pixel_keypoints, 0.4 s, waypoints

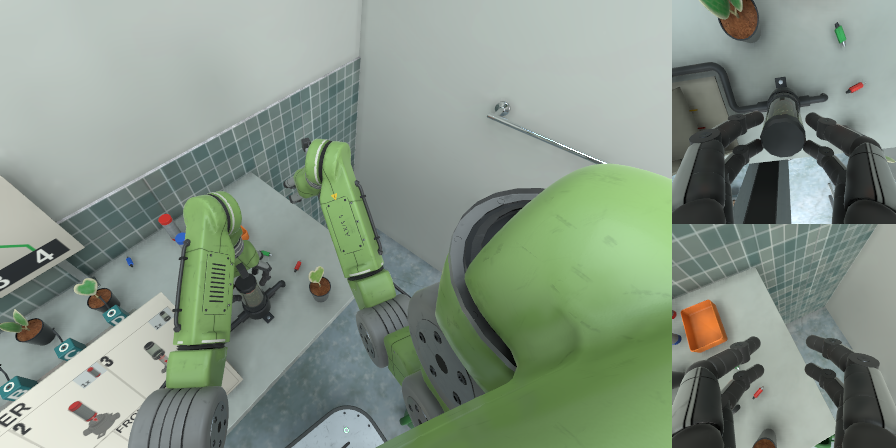R -70 -91 806, -23 7 97, 92 -31 24, 50, tips 18 -33 147, 18 33 147, -18 33 147, -18 -33 147. L -210 140 735, 0 61 79, 79 -49 37, 46, tips 19 31 146, 18 -31 146, -18 -31 146, -18 31 147. Base. Camera 814, 0 -60 -80

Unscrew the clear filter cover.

R480431500458453499486439501t500500500i500500500m500500500r500500500 L397547499420585486400590513t500491499i500512498m500514498r500486498 B500500500
